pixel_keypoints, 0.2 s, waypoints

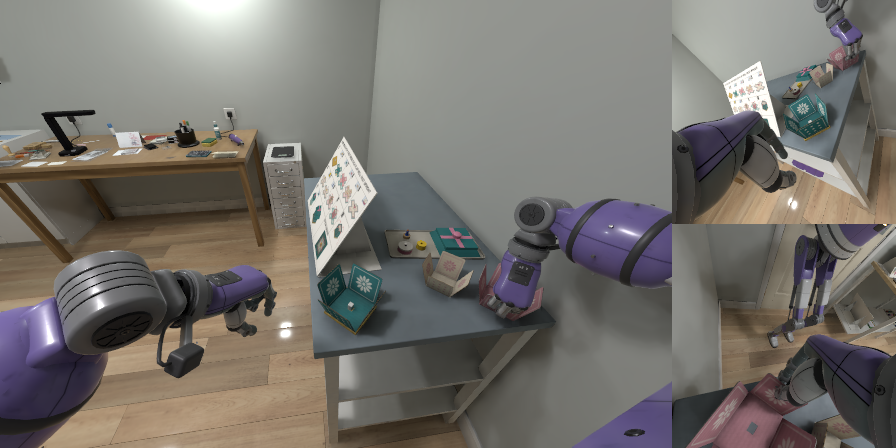R 388 184 553, 21 62 76, -52 73 -45, 0, tips 15 40 125, 21 52 126, 4 53 124, -13 50 122. L -129 161 412, 5 75 66, -52 58 -63, 11, tips 15 -28 124, 15 -65 126, 7 -43 74, -10 -40 66. Base. Camera 543, 0 -80 -60

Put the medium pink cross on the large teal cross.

R692580486672609489670621489t502513495i499491496m500499500r501498499 L402575503419649506429630498t500501500i500500499m500500500r500500500 B500500500
